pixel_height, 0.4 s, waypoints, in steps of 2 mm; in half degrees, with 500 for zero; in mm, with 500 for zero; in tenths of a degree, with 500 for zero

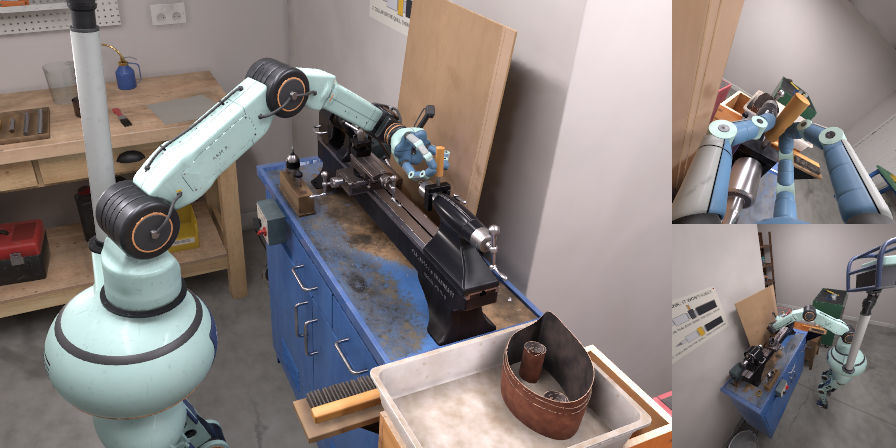R 213 578 1181, 41 1 -91, -91 -7 -41, 9, tips 0 -19 146, 3 8 143, -7 7 142. Base. Camera 1755, 0 52 85, 100 0 0

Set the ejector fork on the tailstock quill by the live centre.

R434166588500500500514t500528484i475481476m524484479 B500500500
